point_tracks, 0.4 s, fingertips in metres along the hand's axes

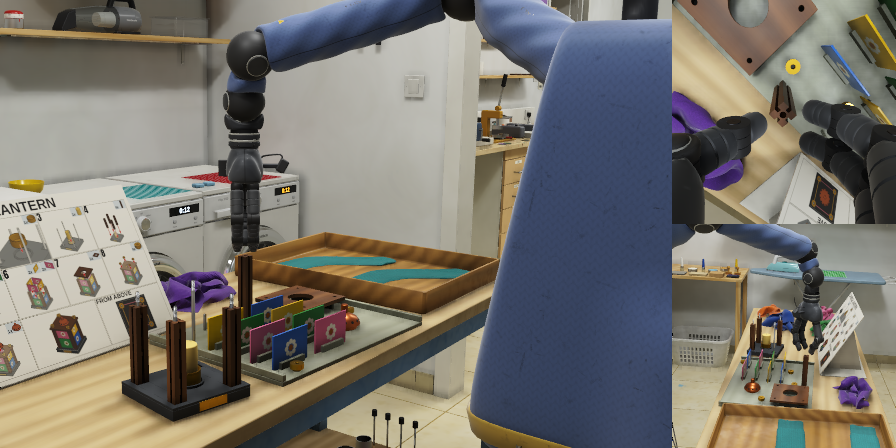R -177 27 1626, -1 98 18, 12 18 -98, 29, tips 0 -26 177, 15 25 178, -15 25 178. Camera 506, 2 -98 -19
0: (243.6, 175.8, 1.605)
1: (243.9, 234.5, 1.650)
2: (244.3, 239.4, 1.602)
3 thumb: (0.000, -0.026, 0.177)
4 index: (0.015, 0.025, 0.178)
5 middle: (-0.015, 0.025, 0.178)

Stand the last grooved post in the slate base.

0: (243.9, 178.8, 1.609)
1: (244.1, 237.1, 1.655)
2: (244.4, 242.3, 1.608)
3 thumb: (0.000, -0.027, 0.177)
